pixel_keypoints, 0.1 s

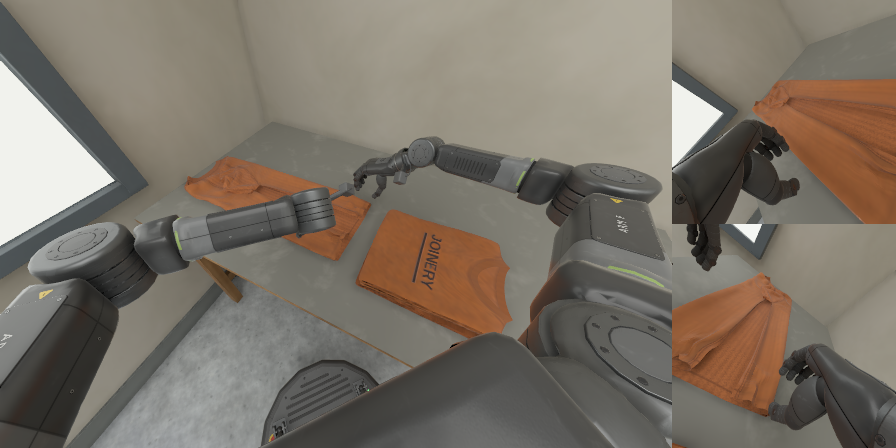R 98 -107 716, -14 57 81, -84 -50 21, 42, tips 15 18 124, 21 76 125, 4 76 125, -13 76 122, -27 78 109. L -115 6 595, -11 55 83, 64 68 -37, 42, tips 15 -19 125, 21 -75 126, 4 -75 125, -12 -76 122, -28 -77 109. Base. Head -22 48. Camera 573, 2 -64 -77

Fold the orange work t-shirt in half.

R540408510536458510522446507t500500500i500500500m500500500r500500500l500500500 L475462513480515514468495508t500500500i500500500m500500500r500500500l500500500 B500500500
